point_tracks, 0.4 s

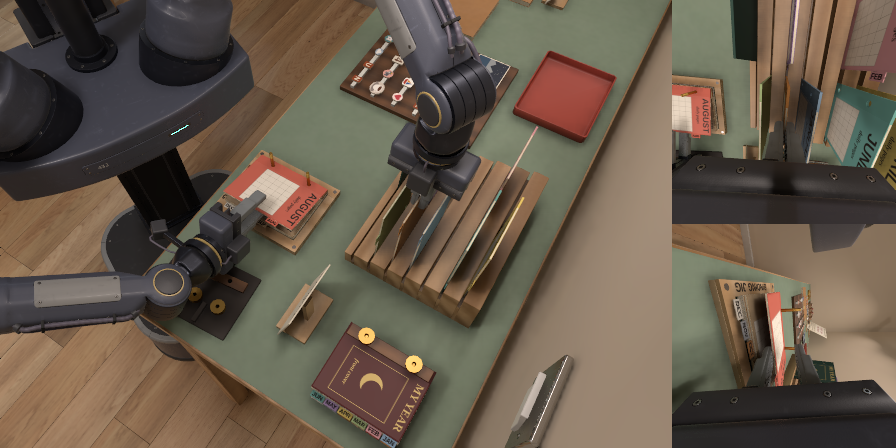R -135 -31 928, 52 -59 62, 13 -67 -73, 28. L 127 -39 805, -3 47 88, 85 48 -23, 2. Base. Camera 1654, -1 -49 -87
0: (210.3, 247.9, 0.853)
1: (256.1, 214.3, 0.945)
2: (256.7, 194.9, 0.910)
10: (436.0, 149.6, 0.699)
11: (426.6, 200.5, 0.803)
12: (413.6, 193.5, 0.808)
base: (0.000, 0.000, 0.000)

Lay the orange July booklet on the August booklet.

0: (188.7, 261.6, 0.810)
1: (241.8, 223.1, 0.896)
2: (237.5, 203.4, 0.864)
10: (451.8, 101.5, 0.615)
11: (438.3, 164.9, 0.719)
12: (425.0, 158.0, 0.723)
